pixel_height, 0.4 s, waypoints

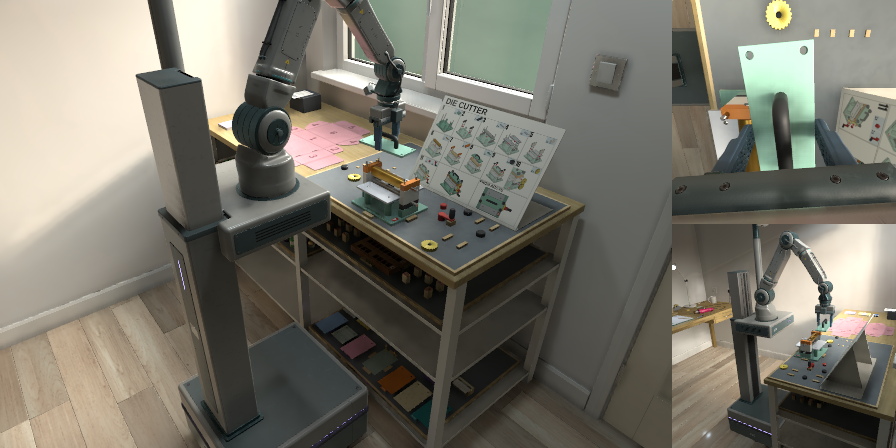R 146 552 1377, 0 100 1, 73 -1 69, 65. Base. Camera 738, -1 52 85, 100 2 0

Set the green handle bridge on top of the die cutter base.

R390158171499509500490
